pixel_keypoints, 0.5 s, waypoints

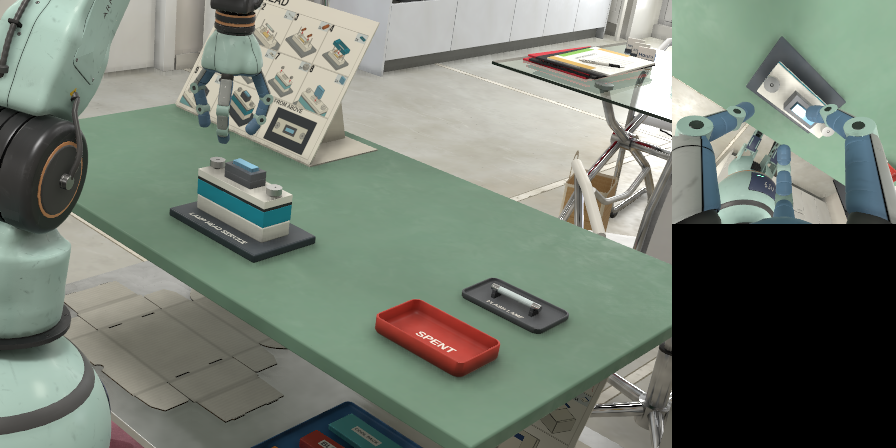R -166 -150 1517, -10 91 40, 82 30 -48, 64, tips 0 -46 146, 32 18 147, -32 18 147. Base. Camera 629, 10 -91 -40

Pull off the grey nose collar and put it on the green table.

R413249503396353503420370505t500512499i494496499m506496499 B500500500
